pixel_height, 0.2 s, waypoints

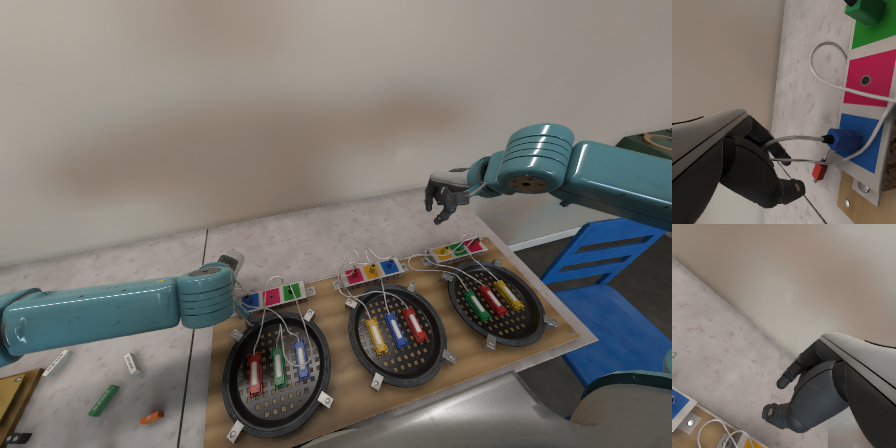R 219 355 355, -1 100 0, -20 0 98, 13, tips 15 27 125, 15 66 125, 6 43 74. L -265 473 252, -55 83 6, -11 0 -99, 12, tips 15 -28 125, 15 -65 125, 6 -43 74. Base. Head -16 48. Camera 524, 0 74 67, 100 0 0

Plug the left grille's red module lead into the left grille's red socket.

R433211169500500500499t500500500i500499500m500500500 L224281026501492504499t500500500i501499499m500500499 B500500500 E501500
